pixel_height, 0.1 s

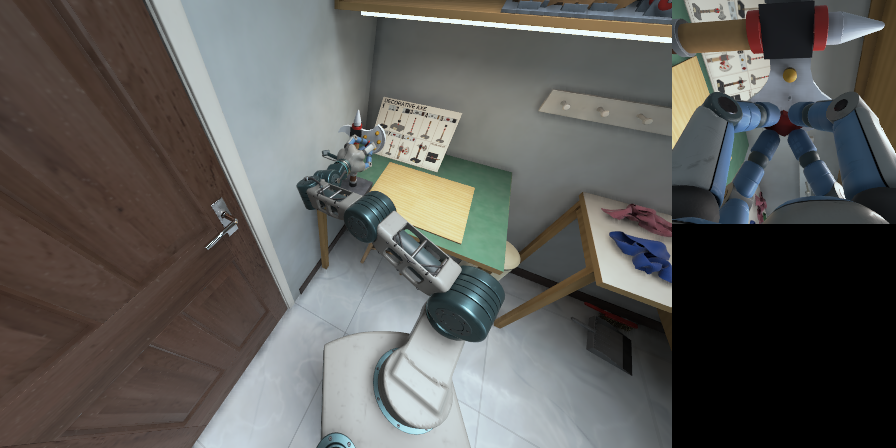R 116 469 774, 55 5 83, 64 -66 -38, 18, tips 0 -18 157, 19 0 157, 0 19 157, -19 0 157. Base. Camera 768, 0 77 64, 100 0 0

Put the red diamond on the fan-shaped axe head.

R365144304504499497485t500503499i495500498m500494497r506500497 B500500500
